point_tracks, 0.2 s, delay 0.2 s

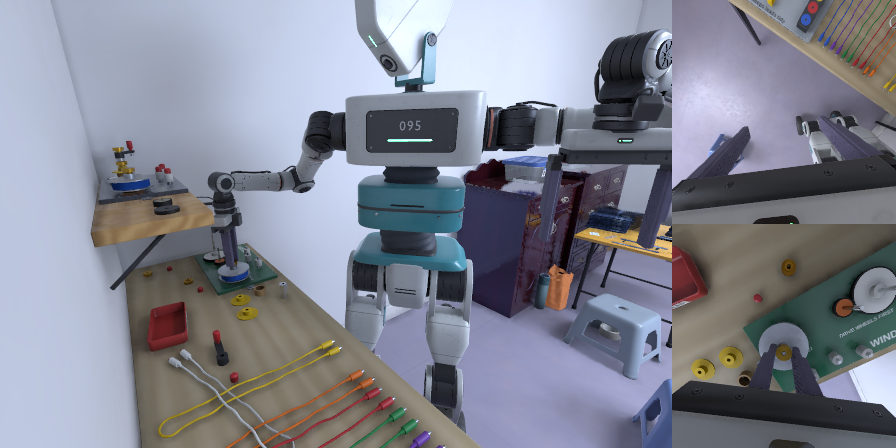R -340 119 1062, 3 95 32, 6 -32 95, 28. L 417 19 524, 3 95 32, -96 -6 27, 128. Base. Camera 515, -3 -95 -32
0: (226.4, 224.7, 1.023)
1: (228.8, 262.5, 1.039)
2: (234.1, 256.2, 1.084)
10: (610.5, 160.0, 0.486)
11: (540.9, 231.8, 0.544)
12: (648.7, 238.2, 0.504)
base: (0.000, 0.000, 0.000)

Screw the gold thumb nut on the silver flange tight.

0: (226.4, 224.5, 1.022)
1: (225.6, 260.8, 1.050)
2: (237.3, 257.4, 1.072)
10: (610.8, 160.1, 0.485)
11: (541.1, 231.9, 0.544)
12: (648.9, 238.4, 0.503)
